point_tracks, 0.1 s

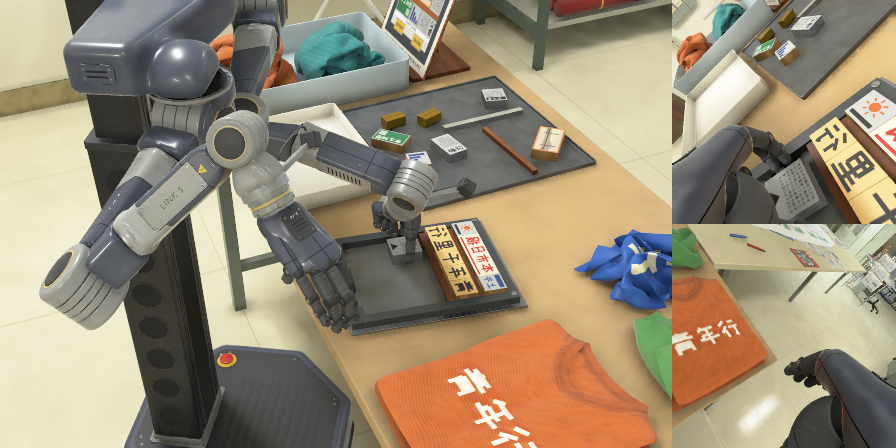R -24 95 1207, 4 80 60, 72 39 -57, 96, tips 15 -12 123, 21 106 124, 4 106 125, -13 107 122, -28 104 102. L 126 36 1666, 4 80 60, 18 58 -79, 59, tips 15 -10 125, 24 -83 126, 7 -83 125, -10 -41 64, -22 -40 57. Base. Camera 1063, -4 -80 -60
0: (312.6, 222.7, 1.135)
1: (287.5, 275.7, 1.240)
2: (349.0, 313.8, 1.174)
3: (0.015, -0.012, 0.123)
4: (0.021, 0.106, 0.124)
5: (0.004, 0.106, 0.125)
6: (-0.013, 0.107, 0.122)
7: (-0.028, 0.104, 0.102)
10: (403.3, 189.0, 1.595)
11: (408.4, 255.4, 1.635)
12: (398.2, 229.9, 1.698)
13: (0.015, -0.010, 0.125)
14: (0.024, -0.083, 0.126)
15: (0.007, -0.083, 0.125)
16: (-0.010, -0.041, 0.064)
17: (-0.022, -0.040, 0.057)
base: (0.000, 0.000, 0.000)

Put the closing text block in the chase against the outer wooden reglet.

0: (312.7, 222.5, 1.135)
1: (287.6, 275.6, 1.240)
2: (349.1, 313.7, 1.174)
10: (403.0, 187.5, 1.592)
11: (408.1, 254.0, 1.633)
12: (397.9, 228.5, 1.695)
15: (0.007, -0.084, 0.125)
16: (-0.010, -0.041, 0.065)
17: (-0.022, -0.040, 0.058)
